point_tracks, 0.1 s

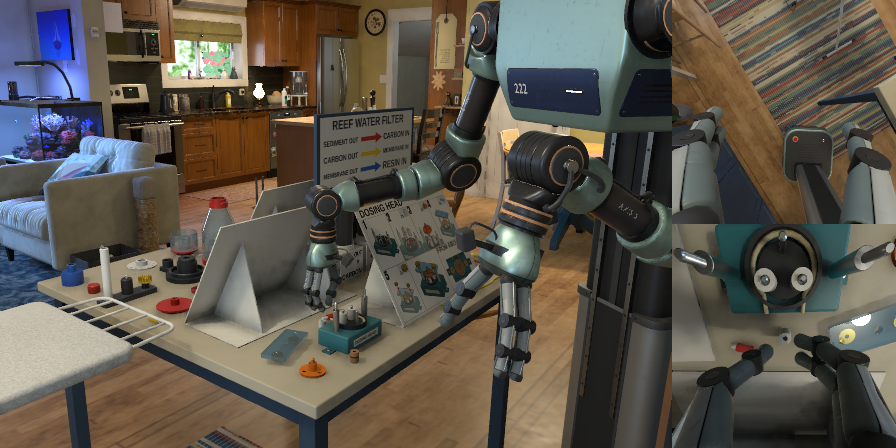R -29 180 1378, 0 97 25, -60 20 -78, 22, tips 0 -20 146, 12 19 146, -12 19 147. L 175 144 748, -33 93 13, -31 -24 92, 126, tips 0 75 145, 12 -74 147, -12 -74 147. Base. Camera 1386, 1 -97 -25
0: (322.2, 251.2, 1.349)
1: (328.0, 298.4, 1.395)
2: (316.7, 303.9, 1.362)
3: (0.000, -0.020, 0.146)
4: (0.012, 0.019, 0.146)
5: (-0.012, 0.019, 0.147)
10: (510.8, 249.0, 0.732)
11: (446.9, 315.8, 0.815)
12: (508.7, 365.0, 0.681)
13: (0.000, 0.075, 0.145)
14: (0.012, -0.074, 0.147)
15: (-0.012, -0.074, 0.147)
base: (0.000, 0.000, 0.000)

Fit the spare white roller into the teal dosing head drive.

0: (322.3, 257.7, 1.354)
1: (328.5, 304.8, 1.399)
2: (315.5, 309.8, 1.369)
5: (-0.012, 0.020, 0.147)
10: (510.8, 249.0, 0.732)
11: (447.0, 315.8, 0.815)
12: (508.8, 365.1, 0.681)
